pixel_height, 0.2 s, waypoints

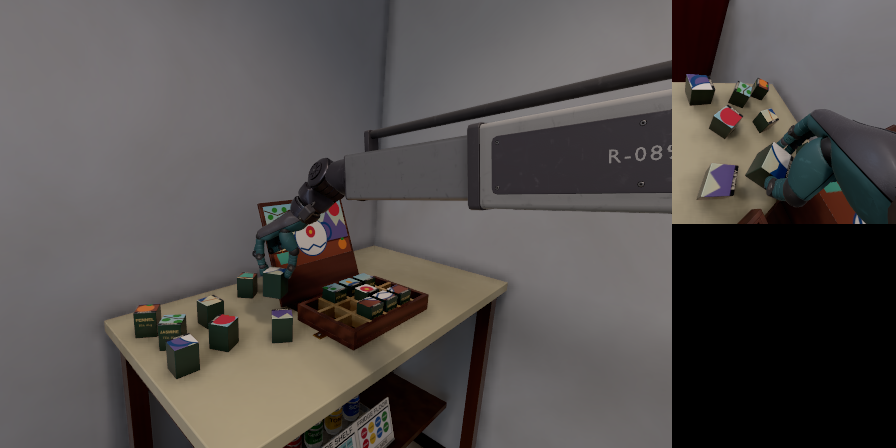R -123 273 745, -1 100 1, -96 -1 27, 37, tips 16 16 122, 24 68 123, 7 69 123, -8 29 64, -17 31 56. Base. Camera 390, 1 22 98, 100 -4 0

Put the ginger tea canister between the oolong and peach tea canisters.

R290265125503552500485t501512498i499492498m500494498r500500499l501500501 B500500500
